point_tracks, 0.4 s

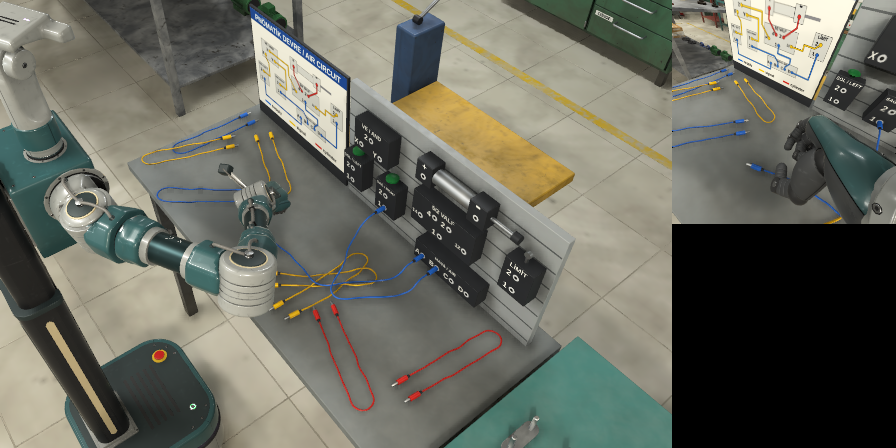R -190 -39 1577, -35 42 84, 61 -58 54, 11, tips 18 29 106, 17 66 108, 6 43 74, -10 40 66, -22 39 60. Base. Camera 1277, 0 -67 -74
0: (271.8, 184.8, 1.477)
1: (254.8, 211.1, 1.569)
2: (263.2, 204.0, 1.586)
3: (0.018, 0.029, 0.106)
4: (0.017, 0.066, 0.108)
5: (0.006, 0.043, 0.074)
6: (-0.010, 0.040, 0.066)
7: (-0.022, 0.039, 0.060)
base: (0.000, 0.000, 0.000)

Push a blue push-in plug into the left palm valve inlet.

0: (272.3, 185.3, 1.476)
1: (255.3, 211.4, 1.568)
2: (263.6, 204.4, 1.585)
3: (0.017, 0.028, 0.107)
4: (0.017, 0.065, 0.108)
6: (-0.010, 0.041, 0.067)
7: (-0.021, 0.039, 0.060)
base: (0.003, 0.044, -0.001)
